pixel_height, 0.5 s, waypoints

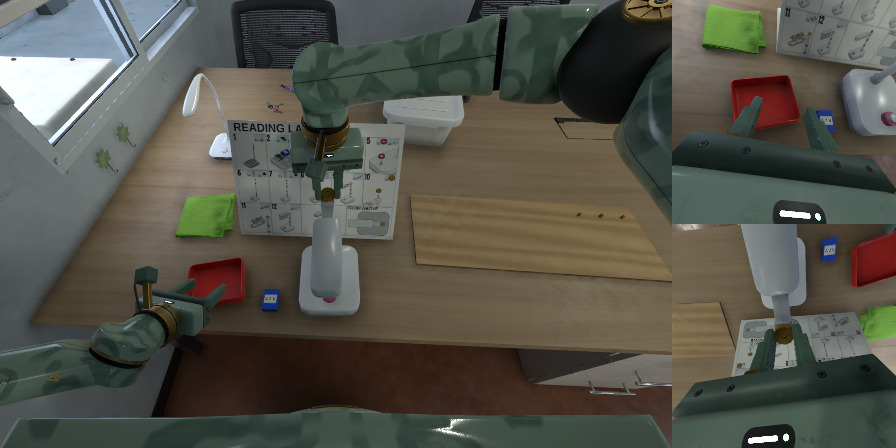R -15 401 366, 0 100 0, -99 0 -11, 24. L -271 569 251, 15 64 75, 98 -1 -19, 59. Base. Head 0 54. Camera 680, 0 81 59, 100 0 0

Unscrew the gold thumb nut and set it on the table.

R326191278500376500476 L204287111 B500500500 E501500
